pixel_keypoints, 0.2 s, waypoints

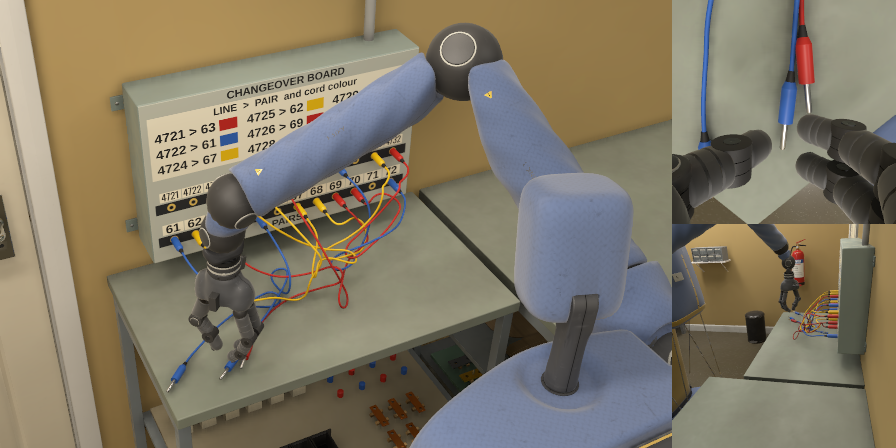R -204 223 1761, -5 80 59, 94 24 -26, 17, tips 0 -20 176, 15 19 178, -15 20 178. Base. Camera 1312, 3 -80 -60

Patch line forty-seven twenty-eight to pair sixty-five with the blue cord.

R384632501375698502395709500t500499500i500501500m500500500 B500500500
